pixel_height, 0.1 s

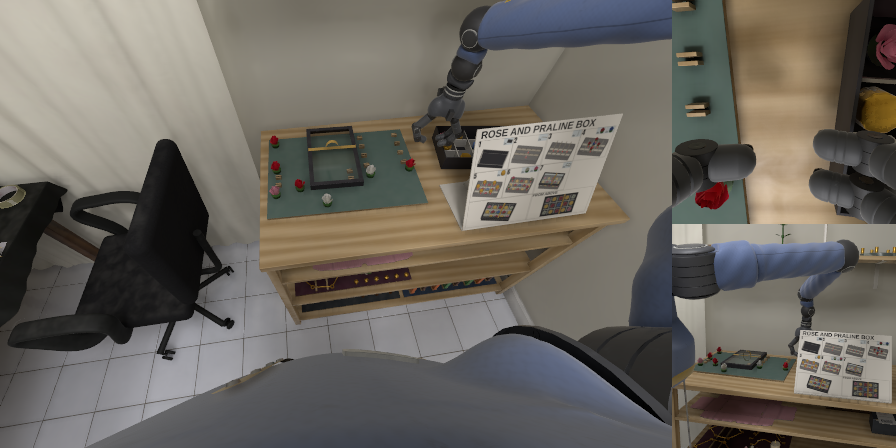R 333 643 766, -8 100 1, 100 8 0, 36, tips 0 -30 159, 15 28 160, -15 29 160. Base. Head -6 57. Camera 719, 0 84 55, 100 0 0

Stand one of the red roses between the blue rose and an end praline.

R423146075500467496499t500500500i500500501m500500500 B500500500 E501500
